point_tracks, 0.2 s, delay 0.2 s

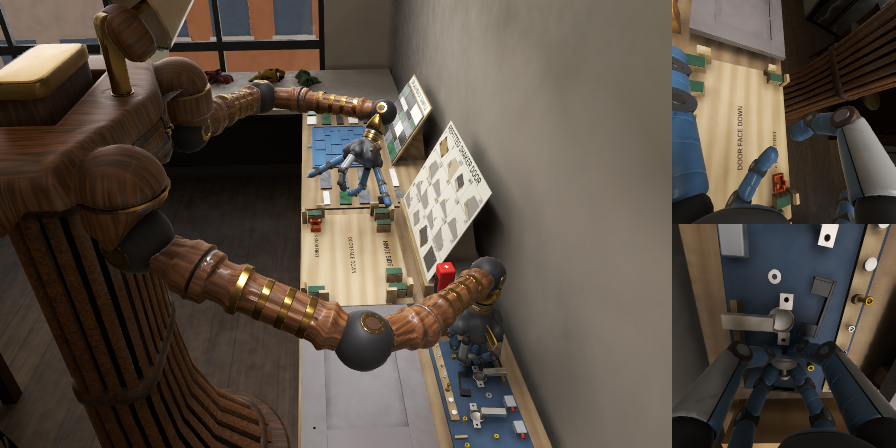R 355 348 1372, 1 82 57, -79 -35 51, 23, tips 0 -19 179, 20 0 179, 1 24 179, -23 0 179. L 32 -97 1628, -42 90 -6, -43 -26 -87, 31, tips 0 25 163, 146 0 158, 0 -25 163, -146 0 158. Base. Camera 1097, -1 -82 -57
0: (476.6, 322.8, 1.303)
1: (477.4, 359.2, 1.361)
2: (462.4, 351.3, 1.383)
3: (0.000, -0.019, 0.179)
4: (0.020, 0.000, 0.179)
5: (0.001, 0.024, 0.179)
6: (-0.023, 0.000, 0.179)
10: (361.3, 157.5, 1.634)
11: (341.7, 189.5, 1.606)
12: (348.5, 194.5, 1.650)
13: (0.000, 0.025, 0.163)
14: (0.146, 0.000, 0.158)
15: (0.000, -0.025, 0.163)
16: (-0.146, 0.000, 0.158)
base: (0.000, 0.000, 0.000)

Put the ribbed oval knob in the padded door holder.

0: (474.0, 311.5, 1.283)
1: (472.3, 347.6, 1.344)
2: (462.3, 342.4, 1.359)
3: (0.000, -0.013, 0.176)
4: (0.013, 0.000, 0.175)
5: (0.000, 0.014, 0.175)
6: (-0.013, 0.000, 0.175)
10: (361.2, 157.5, 1.632)
11: (341.6, 189.6, 1.603)
12: (348.4, 194.5, 1.647)
14: (0.147, 0.000, 0.157)
15: (0.000, -0.026, 0.163)
